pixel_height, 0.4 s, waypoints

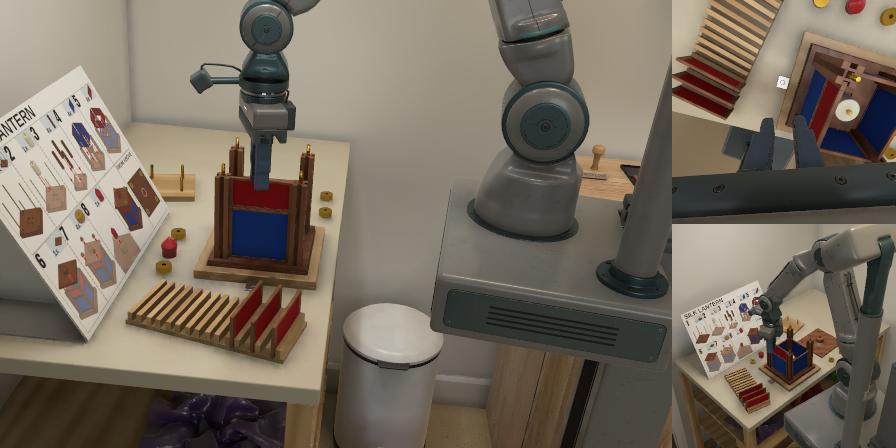R -79 430 1008, -1 100 0, -29 0 96, 19. Base. Camera 619, 4 44 90, 100 -8 0

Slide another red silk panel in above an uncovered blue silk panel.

R252226145501433500500 B500500500
